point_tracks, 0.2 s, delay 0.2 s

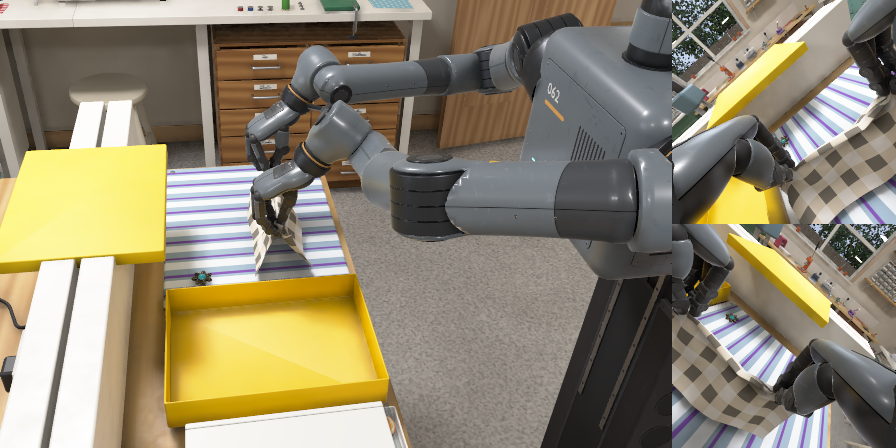R -134 -109 1385, -4 81 58, -96 12 -24, 0, tips 16 40 123, 24 49 125, 6 49 124, -13 47 121. L -107 -4 1241, -4 81 59, 99 -3 11, 0, tips 14 -39 124, 24 -49 125, 6 -50 125, -13 -47 121. Camera 834, 4 -81 -58
0: (266.3, 112.7, 1.316)
1: (272.4, 167.1, 1.388)
2: (262.4, 168.1, 1.383)
3: (0.016, 0.040, 0.123)
4: (0.024, 0.049, 0.125)
5: (0.006, 0.049, 0.124)
6: (-0.013, 0.047, 0.121)
10: (273.7, 162.3, 1.171)
11: (280.1, 220.4, 1.242)
12: (268.7, 220.7, 1.240)
13: (0.014, -0.039, 0.124)
14: (0.024, -0.049, 0.125)
15: (0.006, -0.050, 0.125)
16: (-0.013, -0.047, 0.121)

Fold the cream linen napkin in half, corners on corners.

0: (269.5, 99.6, 1.303)
1: (273.6, 155.3, 1.375)
2: (263.5, 156.0, 1.370)
3: (0.023, 0.080, 0.099)
4: (0.022, 0.023, 0.110)
5: (0.006, 0.036, 0.117)
6: (-0.012, 0.047, 0.120)
10: (277.9, 149.2, 1.155)
11: (281.7, 209.1, 1.226)
12: (270.2, 209.1, 1.224)
13: (0.024, -0.083, 0.098)
14: (0.022, -0.024, 0.111)
15: (0.006, -0.035, 0.117)
16: (-0.012, -0.047, 0.121)
